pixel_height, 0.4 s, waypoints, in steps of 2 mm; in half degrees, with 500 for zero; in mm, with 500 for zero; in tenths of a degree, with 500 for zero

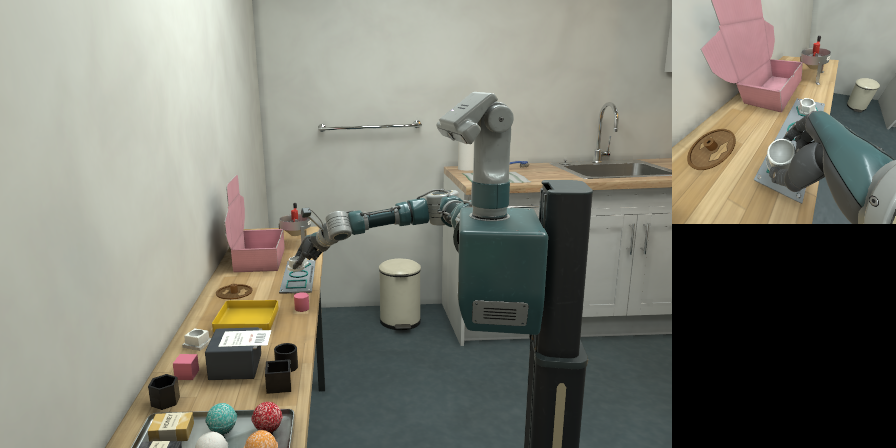R -152 587 1673, -63 78 -5, -8 -1 100, 24, tips 15 19 124, 15 72 126, 6 45 63, -10 43 56, -22 42 51. Base. Camera 1501, -1 27 96, 100 4 0

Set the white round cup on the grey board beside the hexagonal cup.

R296257448499510500485t501518496i502482496m500500500r500500500l501499501 B500500500
